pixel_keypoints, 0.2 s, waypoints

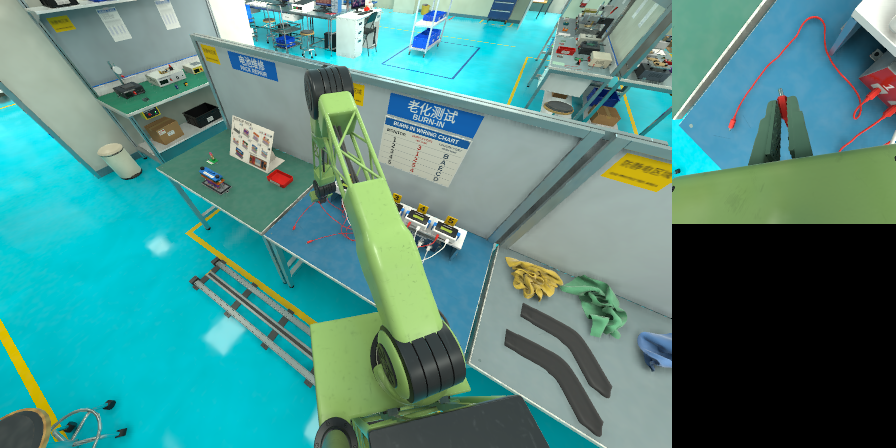R -104 -136 1292, -20 18 96, 92 -31 25, 10. Base. Head -10 52. Camera 1088, 0 -62 -79

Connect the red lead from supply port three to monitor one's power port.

R485450505484459509486458504 B500500500
